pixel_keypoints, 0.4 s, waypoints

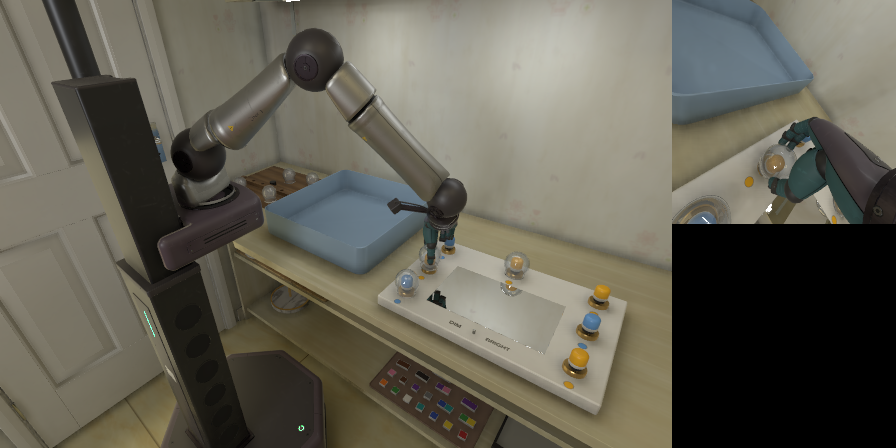R 237 71 901, 5 87 50, 22 -49 84, 48, tips 14 16 124, 23 78 125, 5 78 125, -10 43 56, -22 42 51. Base. Camera 606, -5 -87 -49

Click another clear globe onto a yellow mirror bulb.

R596483504593554511593536497t503532492i498484497m500483495r500500500l501500501 B500500500
